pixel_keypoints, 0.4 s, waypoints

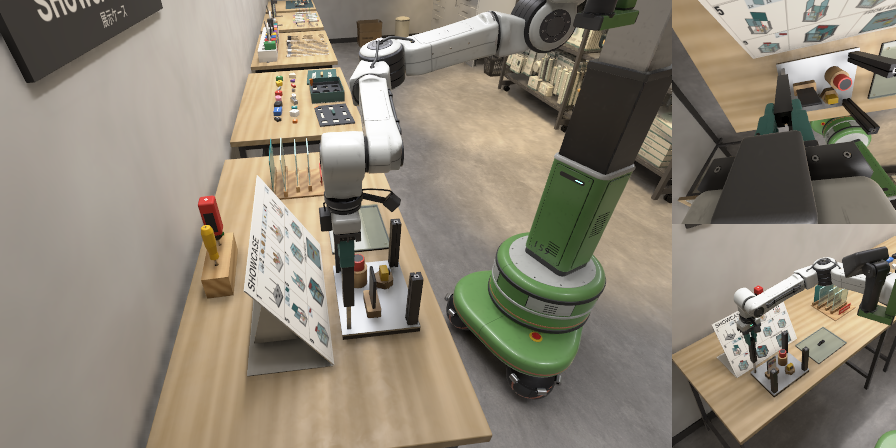R 20 64 775, 5 79 61, -10 -60 79, 24. Base. Camera 768, -4 -80 -60

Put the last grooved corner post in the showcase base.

R509508545510580553510570528 B500500500
